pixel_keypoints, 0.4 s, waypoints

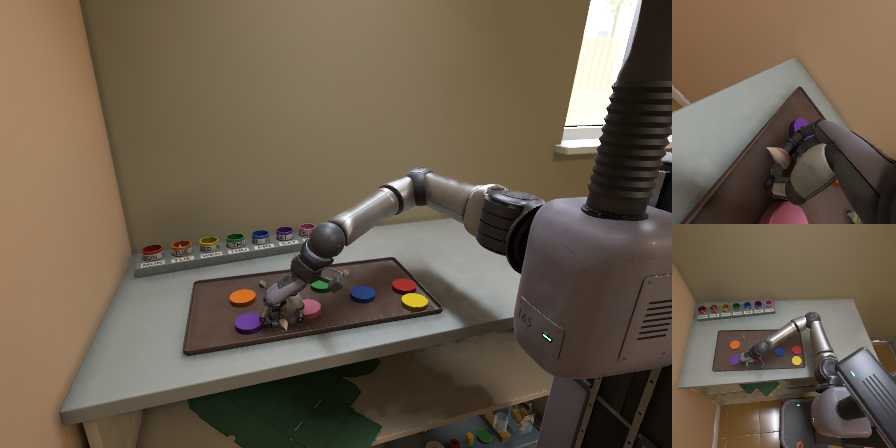R -108 209 758, 0 94 35, -97 8 -23, 8, tips 14 23 91, 15 53 92, 6 36 62, -8 34 56. Base. Camera 461, 0 -94 -35

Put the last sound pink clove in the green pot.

R443569496451646496440649497t501503499i501497499m500500497r500500497 B500500500
